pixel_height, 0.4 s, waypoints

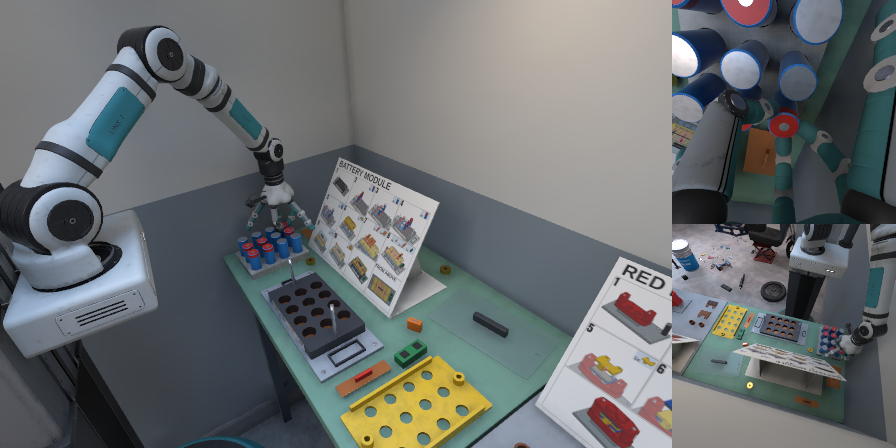R -230 582 1056, 0 100 0, 16 0 99, 26, tips 0 -21 146, 105 -34 136, 13 17 146, -13 16 146, -105 -34 136. Base. Camera 656, -5 49 87, 100 10 0

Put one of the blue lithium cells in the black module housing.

R280215106501503500486t500517491i491503507m490488492r510488492l509503507
